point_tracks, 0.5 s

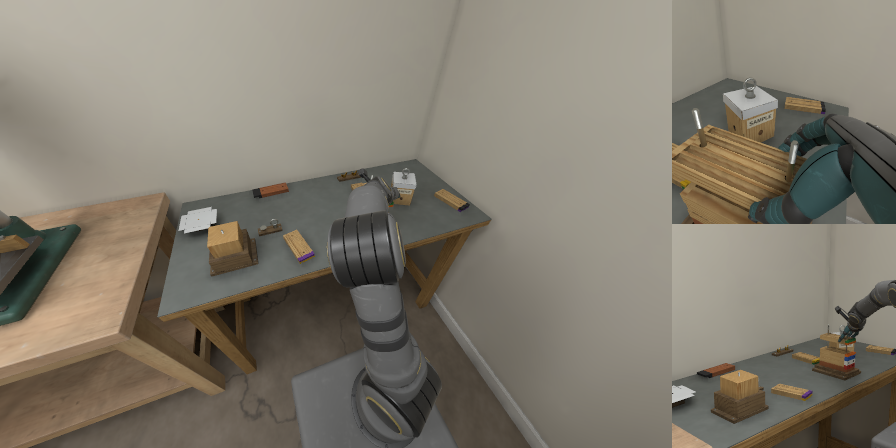R 158 -89 780, -21 16 97, 94 -23 24, 52, tips 13 8 105, 18 72 105, 4 73 105. Base. Camera 631, 0 -72 -69
0: (396.8, 186.9, 0.664)
1: (371.1, 199.7, 0.771)
2: (389.5, 195.5, 0.789)
3: (0.013, 0.008, 0.105)
4: (0.018, 0.072, 0.105)
5: (0.004, 0.073, 0.105)
base: (0.000, 0.000, 0.000)

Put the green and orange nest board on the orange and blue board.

0: (394.4, 197.9, 0.692)
1: (371.4, 208.3, 0.801)
2: (386.2, 204.9, 0.815)
3: (0.013, 0.007, 0.105)
4: (0.018, 0.073, 0.105)
5: (0.004, 0.074, 0.105)
